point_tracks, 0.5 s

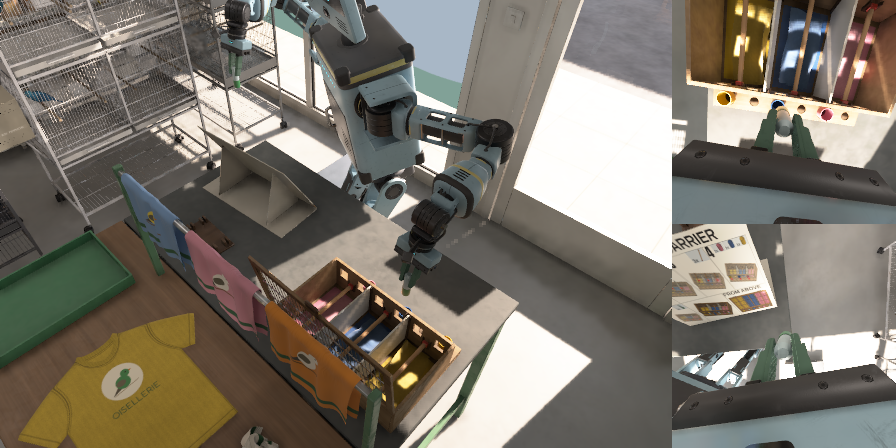R -372 -561 1770, -16 82 54, -79 -44 43, 21. L 191 148 1284, -17 78 60, -68 -53 50, 21. Base. Camera 1242, 0 -70 -72
0: (235.5, 36.6, 1.705)
1: (237.6, 72.1, 1.761)
2: (229.9, 68.7, 1.779)
10: (419.2, 244.3, 1.212)
11: (401.0, 273.9, 1.294)
12: (412.6, 283.0, 1.273)
base: (0.000, 0.000, 0.000)

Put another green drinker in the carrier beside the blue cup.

0: (235.5, 36.6, 1.705)
1: (237.3, 71.8, 1.762)
2: (230.3, 68.8, 1.778)
10: (439.8, 270.5, 1.234)
11: (421.4, 299.2, 1.313)
12: (432.7, 307.1, 1.295)
